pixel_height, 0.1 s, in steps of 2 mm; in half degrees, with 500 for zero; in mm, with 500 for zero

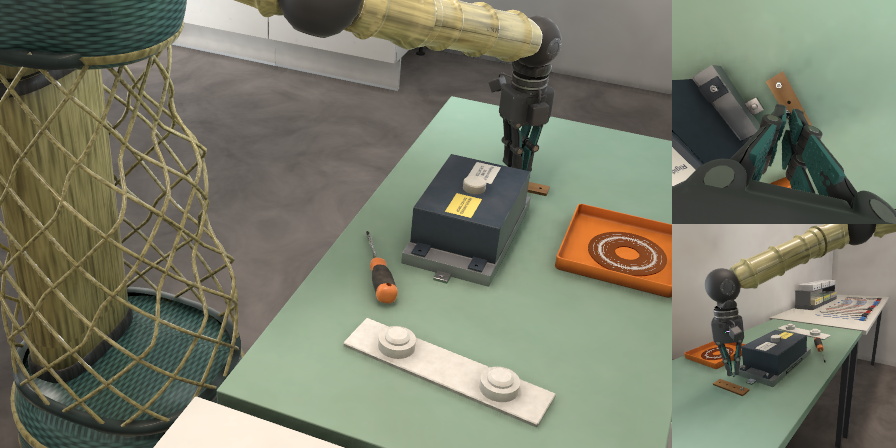R 360 816 1498, 1 100 0, 93 -1 37, 8. Camera 1701, 2 54 84, 100 -3 0

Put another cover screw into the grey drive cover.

R518147462500510500492
